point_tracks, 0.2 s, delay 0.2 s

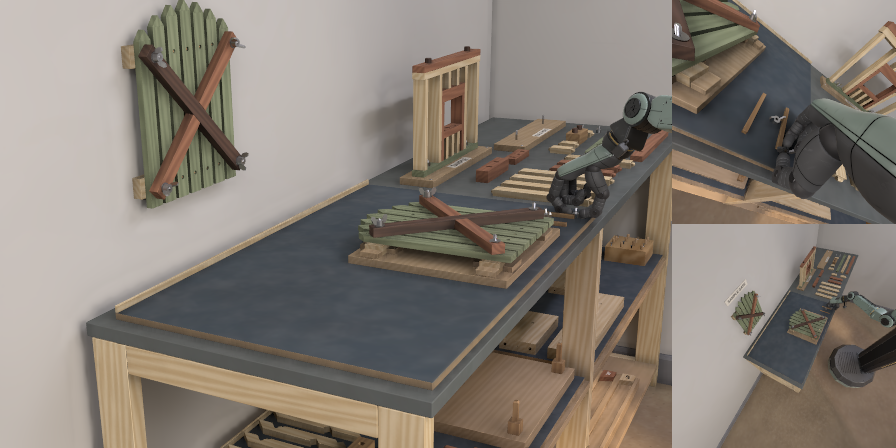R 502 -12 1945, 2 96 29, -80 -16 58, 3, tips 22 40 129, 24 72 130, 8 53 90, -14 49 80. Base. Camera 580, -2 -96 -29
0: (578.6, 161.0, 1.910)
1: (580.6, 217.9, 1.938)
2: (570.2, 216.2, 1.951)
3: (0.022, 0.040, 0.129)
4: (0.024, 0.072, 0.130)
5: (0.008, 0.053, 0.090)
6: (-0.014, 0.049, 0.080)
base: (0.000, 0.000, 0.000)

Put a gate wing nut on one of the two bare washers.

0: (578.7, 161.7, 1.909)
1: (580.3, 218.5, 1.939)
2: (571.2, 217.0, 1.950)
3: (0.022, 0.042, 0.128)
4: (0.024, 0.070, 0.130)
5: (0.008, 0.052, 0.087)
6: (-0.014, 0.049, 0.077)
